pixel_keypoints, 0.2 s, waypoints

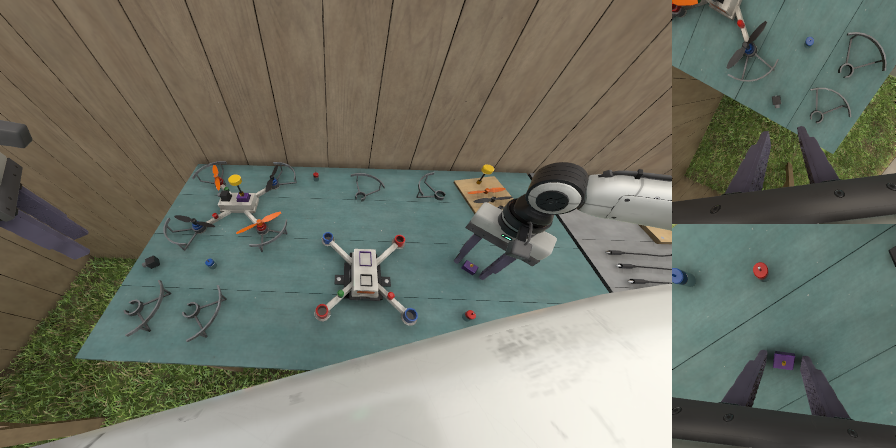R 330 101 544, 0 60 80, -73 -55 41, 51. L -482 32 416, 0 59 80, 59 65 -48, 42. Base. Camera 516, 0 -60 -80

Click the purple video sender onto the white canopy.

R663520501641568513626553490 L164457501 B500500500
